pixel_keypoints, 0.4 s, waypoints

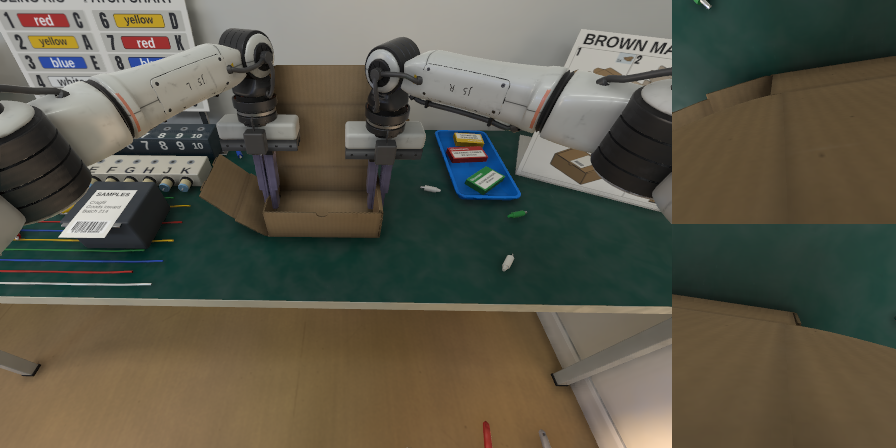R 81 -47 594, 1 68 74, 100 1 -1, 8. L -129 -47 582, 0 77 64, 100 1 -2, 2. Base. Head -3 49. Camera 1241, 0 -66 -75

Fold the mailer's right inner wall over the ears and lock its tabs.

R545390500533465500544465500 L426381501445465501427464501 B500500500
